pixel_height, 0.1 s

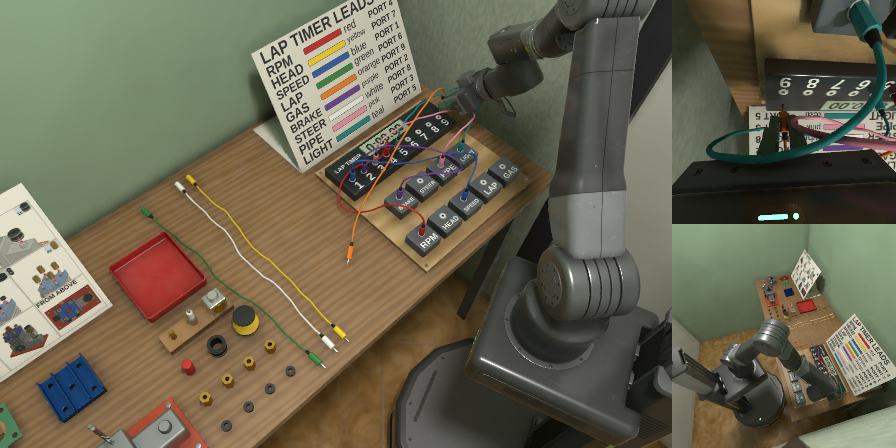R 275 947 991, -52 75 41, -61 1 -79, 11. Base. Camera 1042, 1 83 56, 100 -1 0

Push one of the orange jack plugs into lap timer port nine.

R444102091499500500489 B500500500
